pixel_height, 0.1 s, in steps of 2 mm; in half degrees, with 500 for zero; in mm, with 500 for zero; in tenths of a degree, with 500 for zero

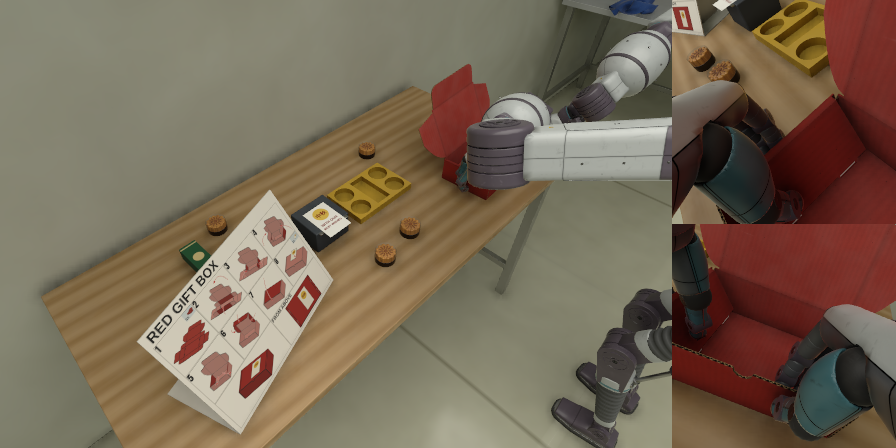R 546 862 1086, -19 96 -18, -71 -1 70, 0, tips 22 51 151, 30 67 153, 7 69 152. L 388 871 1012, 3 98 18, 89 -11 45, 40, tips 22 -32 153, 30 -88 154, 6 -96 154. Base. Camera 1697, -3 72 69, 100 4 0

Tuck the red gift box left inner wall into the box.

R518161412500500499500t503526488i499482492m500494497 L470180406498500503494t499496499i500503500m500502499 B500500500
